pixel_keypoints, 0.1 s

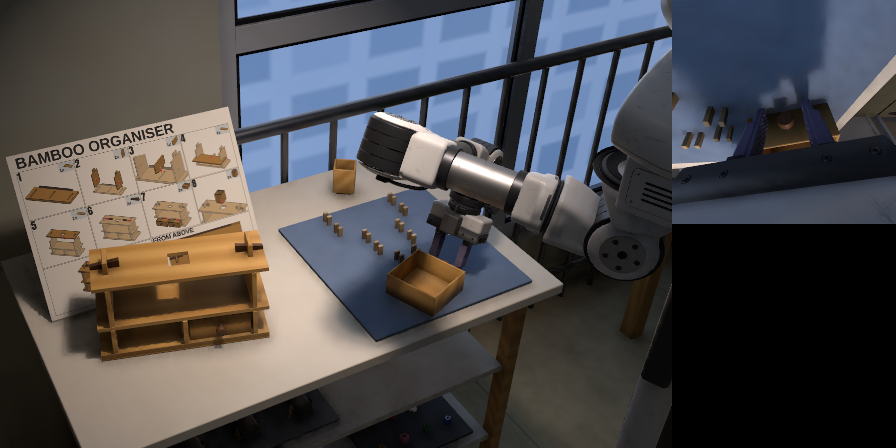R 209 85 1720, -28 92 28, 78 38 -50, 42. Base. Camera 1081, 3 -82 -58

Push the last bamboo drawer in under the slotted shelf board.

R626479500602560494611568506 B500500500
